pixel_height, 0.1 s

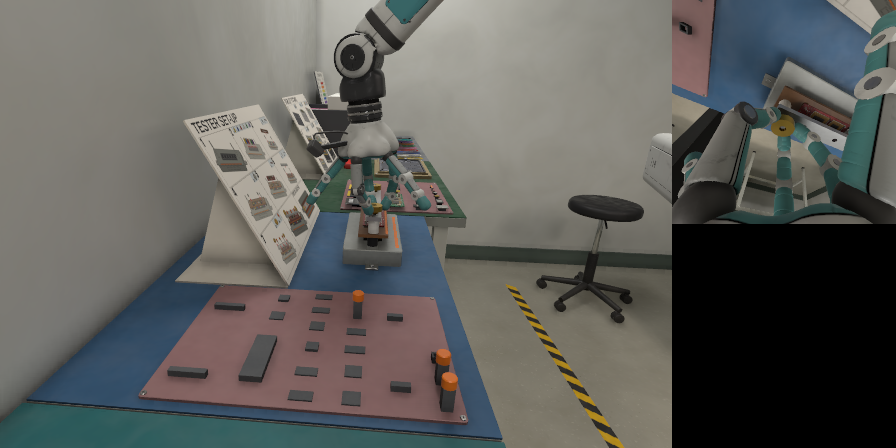R 73 215 746, 14 99 -1, 52 -6 85, 23, tips 0 -20 147, 113 -37 129, 11 14 148, -12 17 150, -113 -37 129. Camera 322, 1 32 95, 100 -2 0

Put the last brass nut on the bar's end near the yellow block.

R373203106500558500485t500510495i500500500m491491493r504492496l500500500
